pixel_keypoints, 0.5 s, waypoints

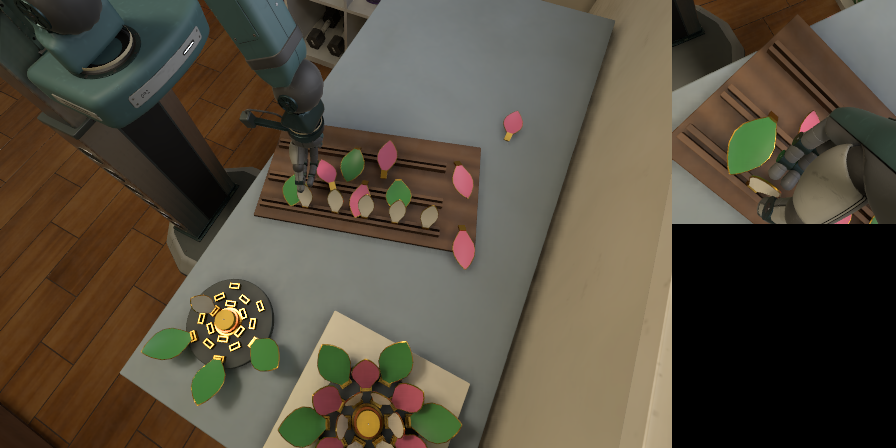R -69 -87 702, -10 85 51, 20 -49 85, 18, tips 15 30 124, 21 63 126, 4 64 125. Base. Camera 710, -4 -39 -92

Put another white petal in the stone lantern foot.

R469362524465450527469441518t500500500i500500500m500500500 B500500500
